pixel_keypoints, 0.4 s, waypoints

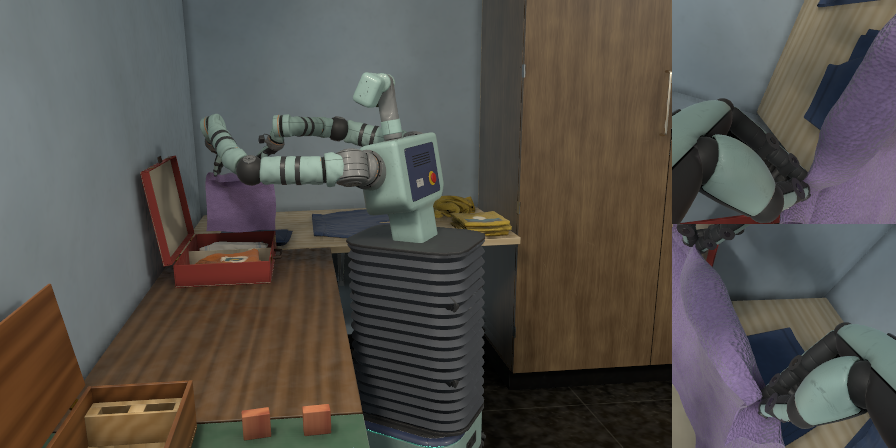R -265 -178 2176, -10 99 12, -55 -16 82, 0, tips 13 33 105, 18 41 105, 4 41 106. L -425 -182 2169, -22 94 28, -12 25 -96, 0, tips 12 -27 103, 17 -35 103, 4 -36 104. Base. Camera 625, -3 -97 -23

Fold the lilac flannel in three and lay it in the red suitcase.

R424379509422429508420428508t502524489i498485493m500493496 L382380508376429512378426512t504476490i497514491m500508495 B500500500
